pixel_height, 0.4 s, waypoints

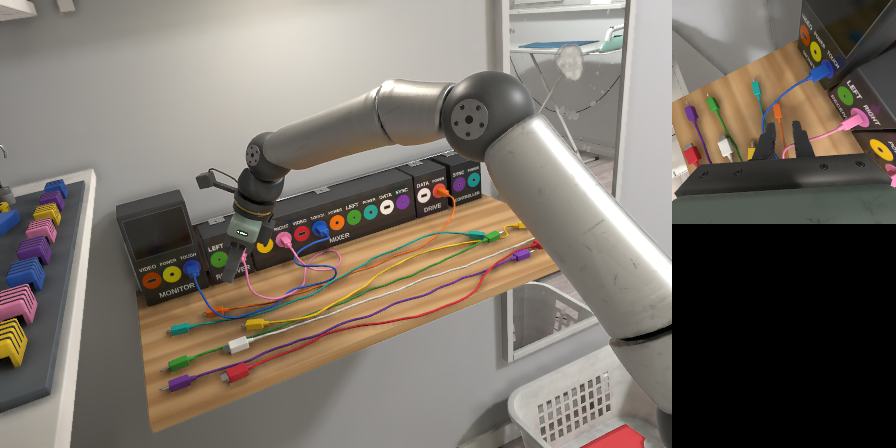R -249 403 779, -50 87 1, 1 0 100, 24. Base. Camera 482, -6 40 91, 99 15 0

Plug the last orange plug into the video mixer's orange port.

R221286054500486501500 B500500500
